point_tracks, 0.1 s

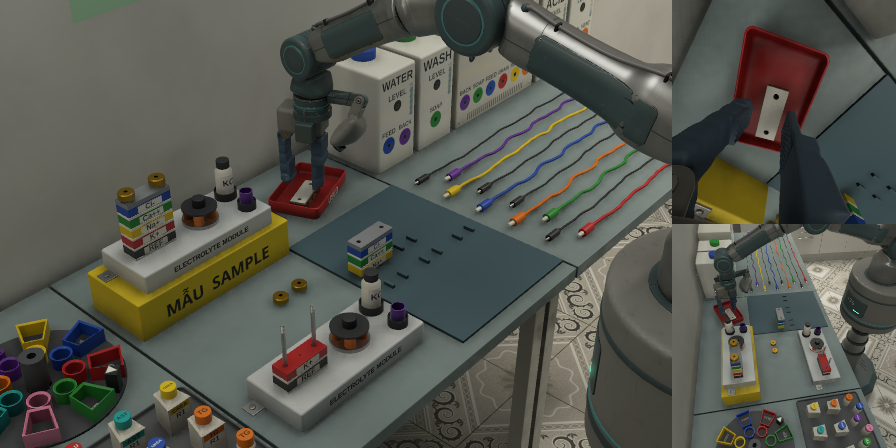R -39 -79 1752, 2 83 56, 94 17 -29, 40. Base. Camera 943, -2 -83 -55
0: (311.3, 120.5, 1.685)
1: (298.2, 176.7, 1.760)
2: (328.9, 182.0, 1.743)
base: (0.000, 0.000, 0.000)

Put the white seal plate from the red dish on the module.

0: (310.9, 120.9, 1.683)
1: (297.8, 177.2, 1.758)
2: (328.6, 182.5, 1.741)
